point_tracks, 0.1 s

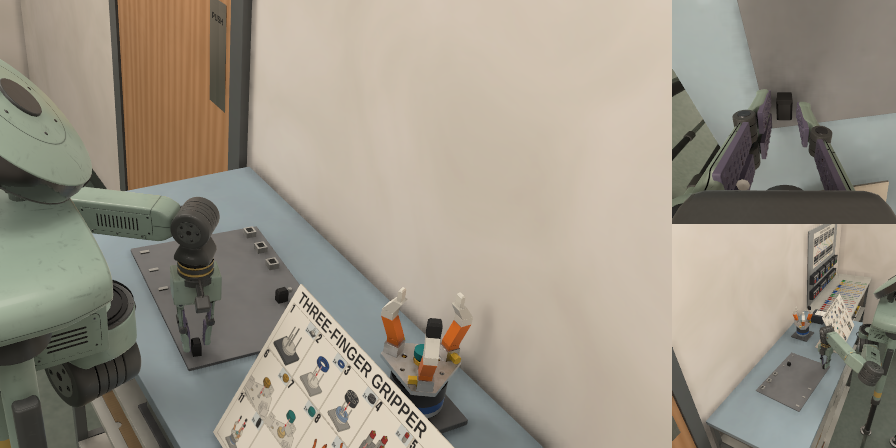R -259 207 1477, -9 85 52, 95 -9 30, 26. Base. Camera 1014, 9 -85 -52
0: (194.7, 282.0, 1.415)
1: (182.5, 336.5, 1.470)
2: (207.4, 333.3, 1.484)
base: (0.000, 0.000, 0.000)

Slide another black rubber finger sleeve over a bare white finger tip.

0: (194.7, 288.6, 1.421)
1: (182.7, 342.4, 1.477)
2: (207.4, 339.2, 1.490)
